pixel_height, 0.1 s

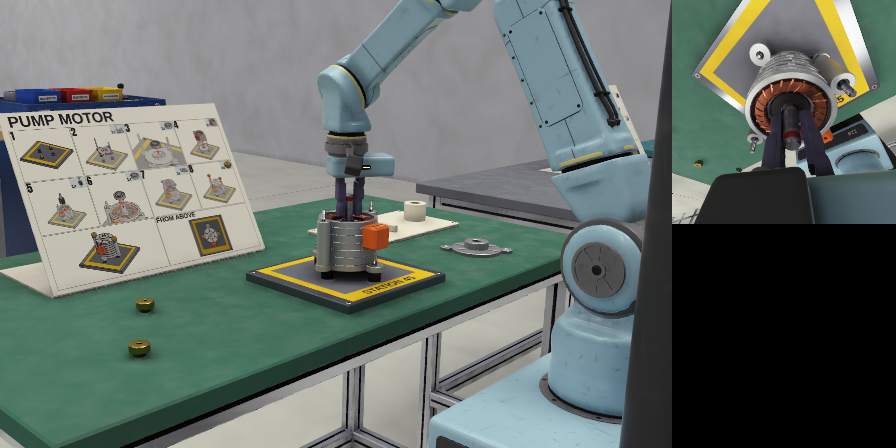R 19 258 1226, -1 100 1, 94 0 33, 17. Camera 382, 1 23 97, 100 -2 0

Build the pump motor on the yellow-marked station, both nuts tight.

R343208123500500500512
